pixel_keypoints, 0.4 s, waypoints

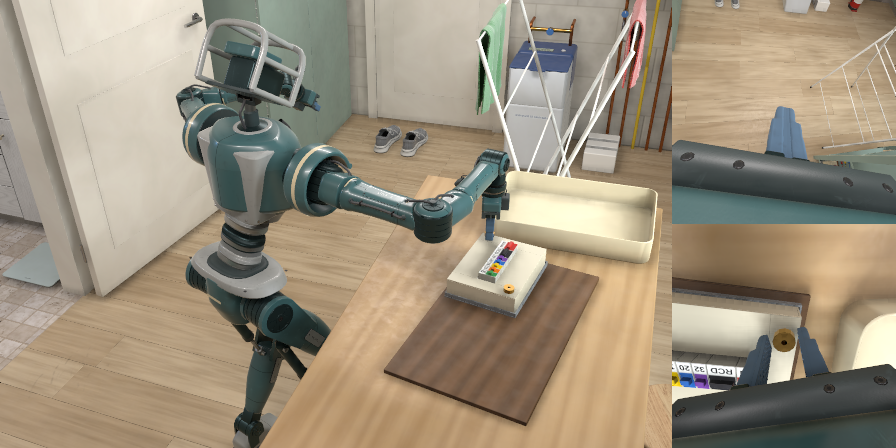R 410 20 1961, 6 84 53, 20 -53 82, 33. L -68 -406 2560, 50 25 83, 78 28 -56, 0. Base. Camera 1173, -5 -84 -53

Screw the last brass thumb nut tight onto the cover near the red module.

R654452500655515504648505496 L461305500
